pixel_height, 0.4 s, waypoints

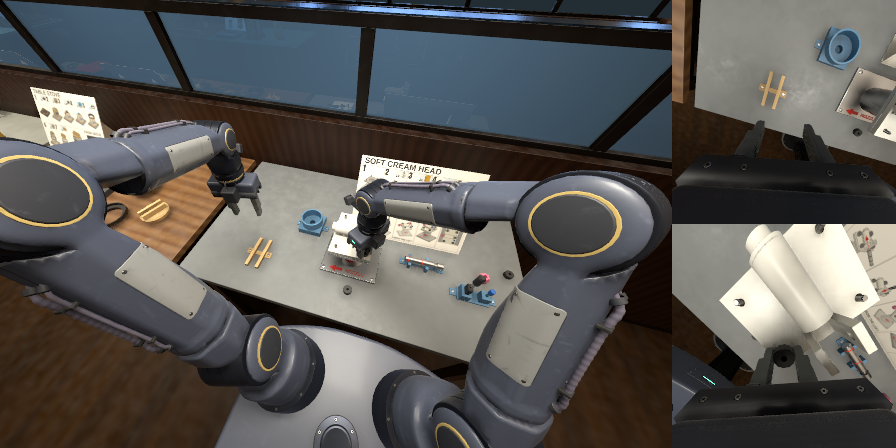R 85 574 341, -1 100 0, 77 0 64, 28. L -251 480 417, 0 100 0, 100 0 -6, 55. Base. Camera 743, 0 79 61, 100 0 0

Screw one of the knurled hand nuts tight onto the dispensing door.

R364250170499610500487 L246210263500501500500 B500500500
